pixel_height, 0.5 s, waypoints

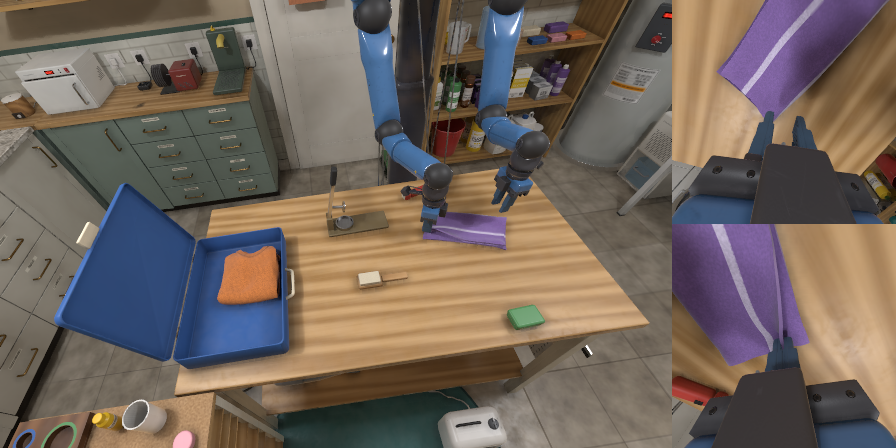R 237 813 665, 0 100 0, -35 0 -94, 3. L 473 762 703, -9 100 -4, -30 1 95, 29. Base. Camera 837, -6 75 65, 100 8 0

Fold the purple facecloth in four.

R426226025500500500517 L500204075 B500500500
